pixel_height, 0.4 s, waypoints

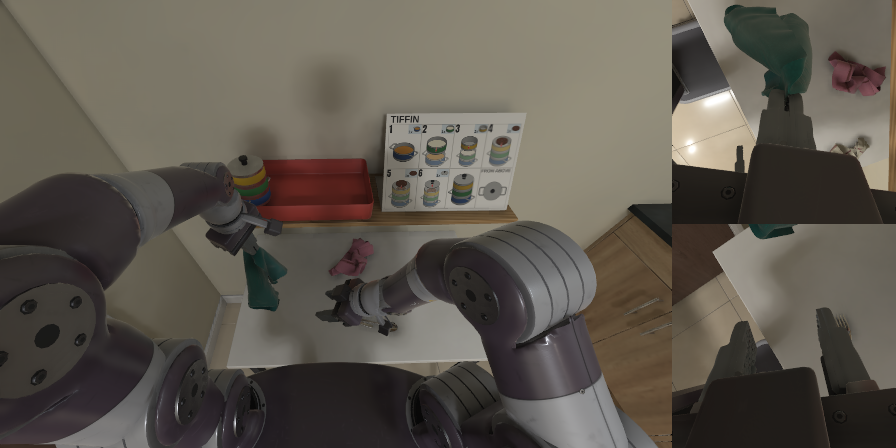R -23 617 274, -62 75 24, 38 1 93, 50. L -194 455 340, 0 98 21, 42 -19 89, 2. Base. Head 0 48. Camera 949, 0 74 67, 100 0 0

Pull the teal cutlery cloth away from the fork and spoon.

R306291331505483514486 L249246494500500500498 B500500500
